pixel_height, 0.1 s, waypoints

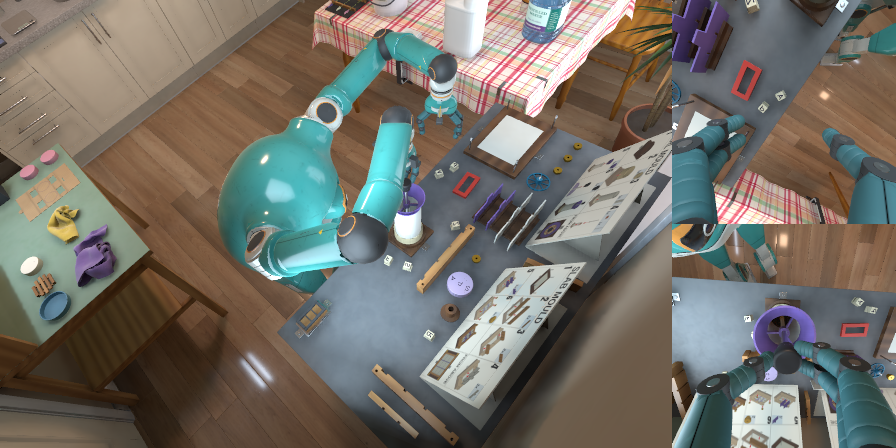R 25 869 623, 3 100 2, 61 -3 79, 21, tips 0 -18 145, 12 19 146, -12 21 146. L 151 946 863, 0 100 0, -97 0 24, 85, tips 0 52 146, 12 -51 147, -12 -51 147. Base. Camera 1173, -16 85 50, 98 18 0

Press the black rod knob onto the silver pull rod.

R403183296500528500485t500531482i500475489m500473489 L438130227500500500501t500500500i500500500m500499500 B500500500
